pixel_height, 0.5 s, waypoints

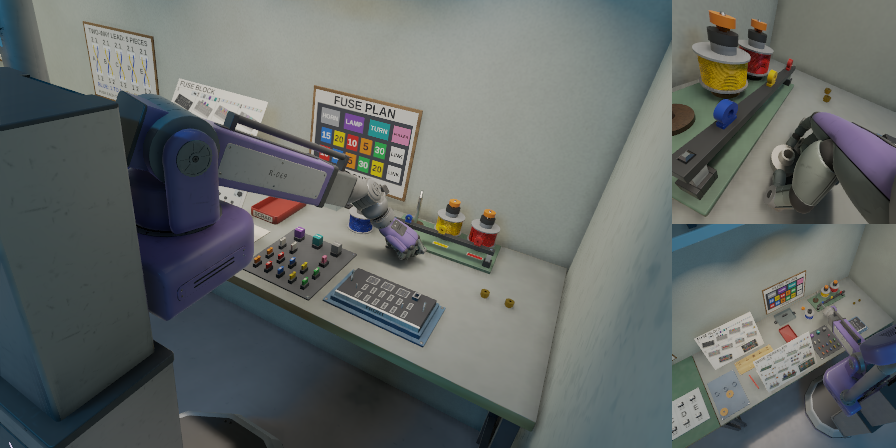R 257 656 1019, 16 94 30, 88 0 -47, 15, tips 17 23 105, 17 73 105, 7 32 69, -7 29 65, -17 31 57. Base. Camera 656, 5 49 87, 100 -10 0

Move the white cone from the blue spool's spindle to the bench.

R403253001500500500509t499492503i499508501m500500505r500500504l500500502 B500500500
